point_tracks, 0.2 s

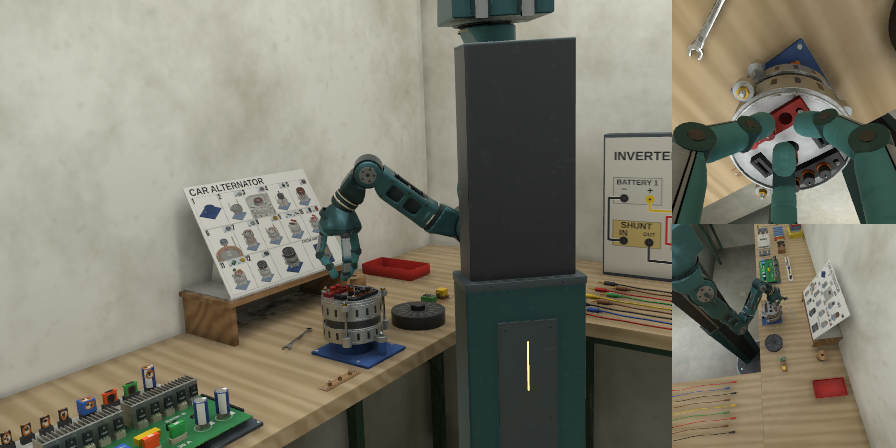R 14 111 1512, 5 98 17, 96 0 -28, 18, tips 0 -17 153, 15 9 153, -15 9 153. Base. Camera 552, -6 -98 -18
0: (338.6, 220.0, 1.491)
1: (333.3, 271.5, 1.517)
2: (349.3, 271.8, 1.507)
3: (0.000, -0.017, 0.153)
4: (0.015, 0.009, 0.153)
5: (-0.015, 0.009, 0.153)
base: (0.000, 0.000, 0.000)

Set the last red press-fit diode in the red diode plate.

0: (338.2, 216.3, 1.488)
1: (333.4, 267.9, 1.515)
2: (349.5, 268.1, 1.504)
3: (0.000, -0.017, 0.152)
